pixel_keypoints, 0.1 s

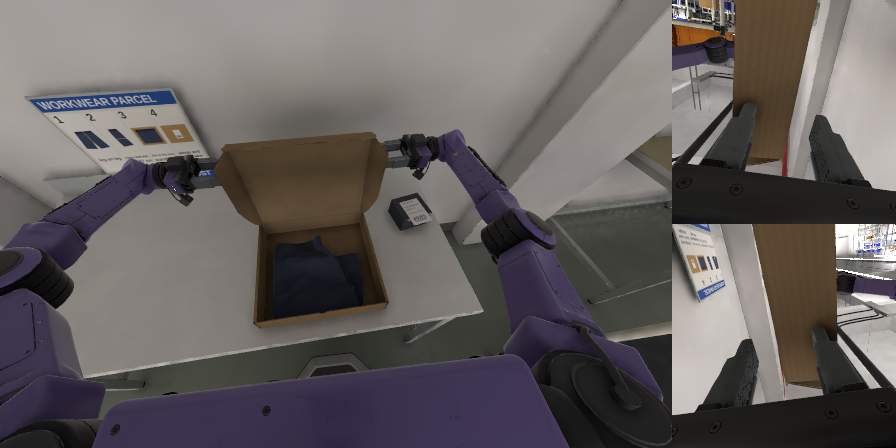R 130 -193 631, -98 16 -12, 20 83 -53, 54. L -303 -138 593, 99 -8 6, -10 -84 54, 54. Base. Head -6 54. Camera 741, 0 -58 -81

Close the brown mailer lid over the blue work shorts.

R584397479541397463552428478 L340434479390420464383455477 B500500500 E499500
